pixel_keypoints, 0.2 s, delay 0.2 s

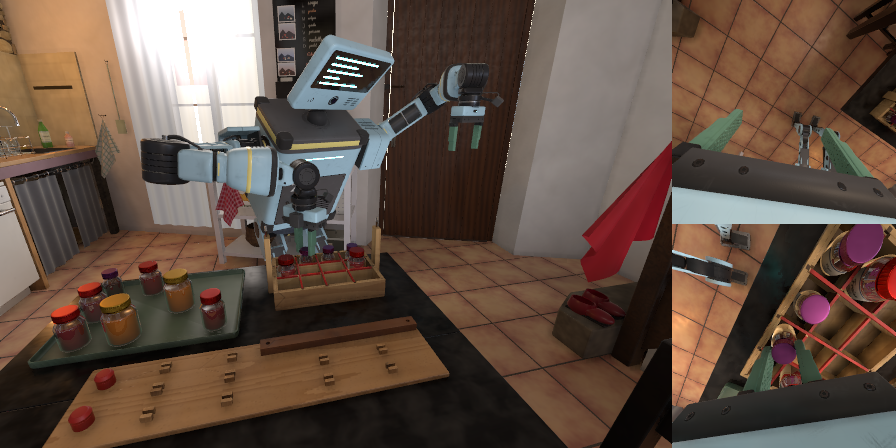R -84 69 834, -1 94 34, 85 19 -50, 31. L 420 -257 993, 1 94 33, -84 19 -51, 110. Base. Camera 1172, -1 -94 -33

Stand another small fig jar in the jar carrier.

R468477503466538493472540511 L631324500
